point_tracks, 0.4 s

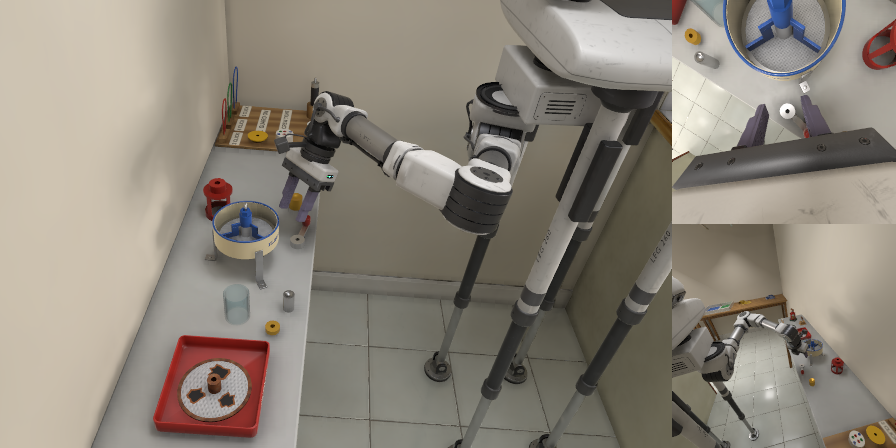R -90 -31 1135, -38 86 34, -67 -51 54, 46. Camera 801, 7 -77 -63
0: (313.2, 157.0, 1.094)
1: (302.4, 216.3, 1.118)
2: (282.7, 200.6, 1.153)

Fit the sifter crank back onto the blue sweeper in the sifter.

0: (316.5, 169.1, 1.125)
1: (309.2, 227.0, 1.149)
2: (287.4, 212.8, 1.180)
